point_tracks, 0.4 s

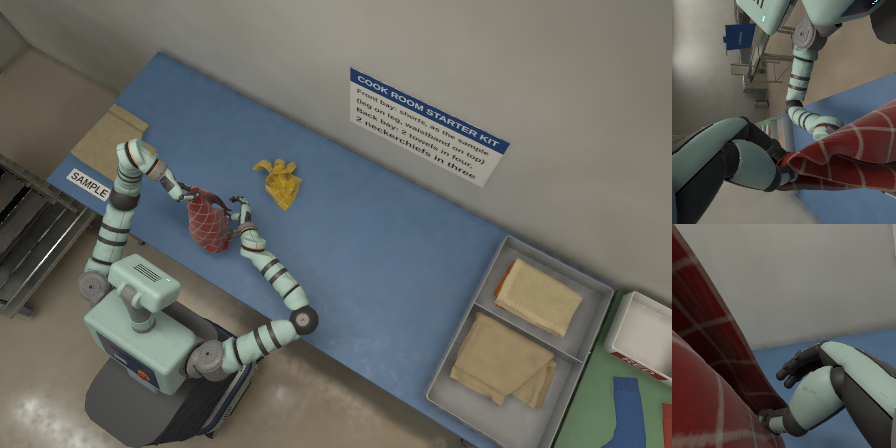R -370 -62 1675, -81 -28 52, 46 -85 26, 37, tips 13 15 104, 18 64 105, 3 64 105. L -413 -92 1423, 58 3 81, -41 -85 32, 0, tips 11 -36 104, 18 -40 105, 3 -37 105. Base. Camera 1707, -2 -34 -94
0: (253.0, 214.6, 1.612)
1: (223.9, 212.1, 1.668)
2: (232.4, 198.3, 1.682)
3: (0.013, 0.015, 0.104)
4: (0.018, 0.064, 0.105)
5: (0.003, 0.064, 0.105)
10: (158.8, 188.1, 1.325)
11: (193.5, 188.9, 1.426)
12: (195.6, 194.6, 1.420)
13: (0.011, -0.036, 0.104)
14: (0.018, -0.040, 0.105)
15: (0.003, -0.037, 0.105)
base: (0.000, 0.000, 0.000)

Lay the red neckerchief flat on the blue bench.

0: (252.8, 214.9, 1.611)
1: (224.3, 211.3, 1.668)
2: (231.5, 199.7, 1.680)
3: (0.013, 0.020, 0.104)
4: (0.018, 0.060, 0.105)
5: (0.003, 0.060, 0.105)
10: (158.7, 188.1, 1.325)
11: (193.5, 188.9, 1.426)
12: (195.6, 194.6, 1.420)
13: (0.017, -0.069, 0.083)
14: (0.014, -0.016, 0.090)
15: (0.005, -0.026, 0.098)
